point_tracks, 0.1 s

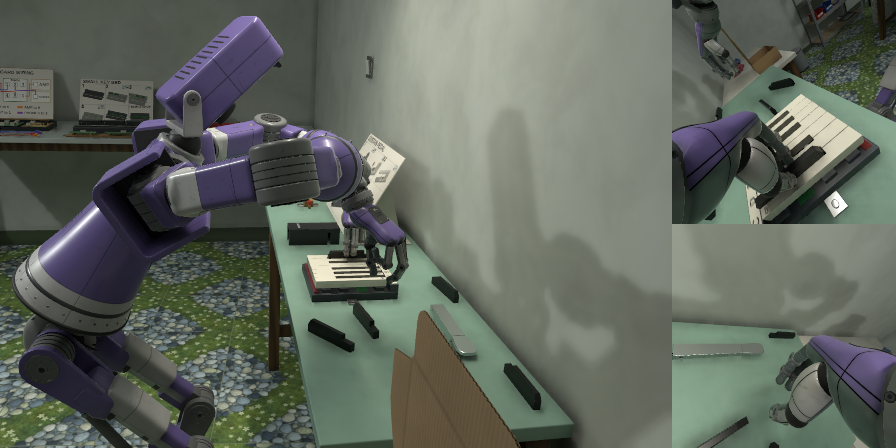R 94 96 1130, -5 95 32, 81 23 -54, 27, tips 15 26 125, 24 68 126, 6 68 125, -10 40 66. L 35 68 1469, -4 95 31, -5 -31 95, 6, tips 15 -35 124, 23 -57 125, 6 -55 125, -10 -44 55. Base. Camera 1415, 5 -95 -32
0: (387.0, 214.1, 1.091)
1: (372.2, 268.4, 1.143)
2: (392.6, 274.9, 1.117)
3: (0.015, 0.026, 0.125)
4: (0.024, 0.068, 0.126)
5: (0.006, 0.068, 0.125)
6: (-0.010, 0.040, 0.066)
10: (350.7, 204.6, 1.432)
11: (348.2, 247.5, 1.481)
12: (348.9, 251.1, 1.456)
13: (0.015, -0.035, 0.124)
14: (0.023, -0.057, 0.125)
15: (0.006, -0.055, 0.125)
16: (-0.010, -0.044, 0.055)
base: (0.000, 0.000, 0.000)

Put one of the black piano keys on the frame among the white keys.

0: (386.9, 214.1, 1.091)
1: (372.1, 268.4, 1.142)
2: (392.5, 274.9, 1.117)
4: (0.024, 0.068, 0.125)
5: (0.006, 0.067, 0.125)
6: (-0.010, 0.040, 0.065)
10: (350.7, 204.2, 1.431)
11: (348.3, 247.5, 1.478)
12: (348.9, 250.3, 1.459)
13: (0.014, -0.045, 0.121)
14: (0.023, -0.054, 0.124)
15: (0.006, -0.048, 0.122)
